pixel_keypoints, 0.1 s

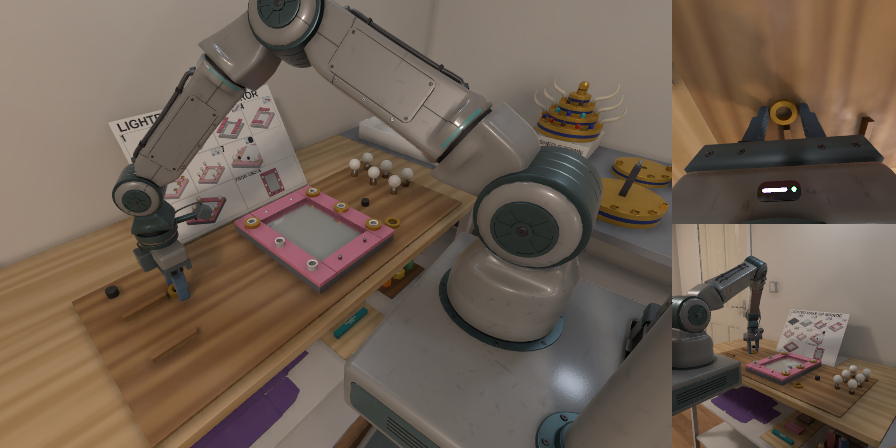R -315 124 702, 0 81 59, 69 42 -58, 45. Base. Camera 534, 0 -81 -59

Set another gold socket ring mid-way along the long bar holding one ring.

R324522501337583493347602508
